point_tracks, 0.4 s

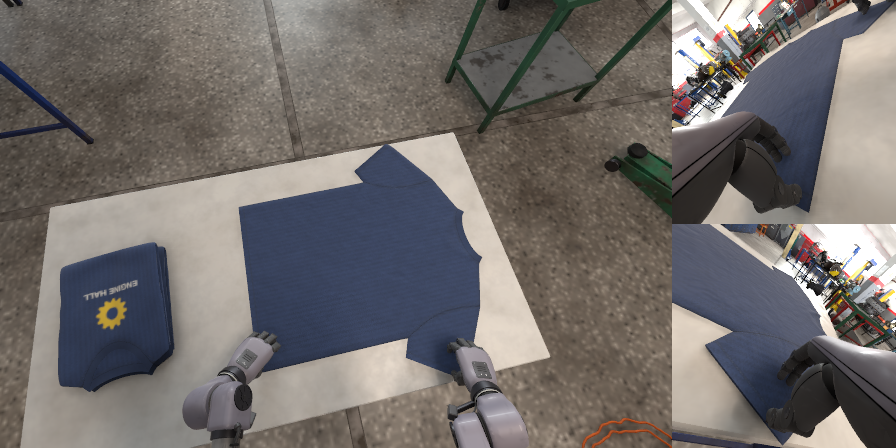R 311 363 816, 0 37 93, 5 -93 37, 40, tips 15 19 124, 23 74 126, 5 74 126, -13 75 122, -34 76 109. L -183 352 820, 0 36 93, -54 79 -31, 40, tips 15 -19 125, 23 -74 126, 5 -74 126, -13 -75 122, -34 -76 109. Base. Camera 915, 0 -36 -93
0: (472.0, 363.4, 0.705)
1: (454.1, 373.5, 0.805)
2: (452.1, 348.7, 0.827)
3: (0.015, 0.019, 0.124)
4: (0.023, 0.074, 0.126)
5: (0.005, 0.074, 0.126)
6: (-0.013, 0.075, 0.122)
7: (-0.034, 0.076, 0.109)
10: (255.0, 358.3, 0.708)
11: (258.9, 366.7, 0.811)
12: (272.6, 345.9, 0.829)
13: (0.015, -0.019, 0.125)
14: (0.023, -0.074, 0.126)
15: (0.005, -0.074, 0.126)
16: (-0.013, -0.075, 0.122)
17: (-0.034, -0.076, 0.109)
base: (0.000, 0.000, 0.000)

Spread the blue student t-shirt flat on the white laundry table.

0: (471.1, 363.4, 0.709)
1: (453.5, 373.5, 0.810)
2: (451.5, 348.7, 0.832)
3: (0.015, 0.019, 0.125)
7: (-0.034, 0.075, 0.110)
10: (255.5, 358.3, 0.713)
11: (259.3, 366.7, 0.816)
12: (273.0, 345.9, 0.834)
16: (-0.014, -0.075, 0.122)
17: (-0.034, -0.075, 0.110)
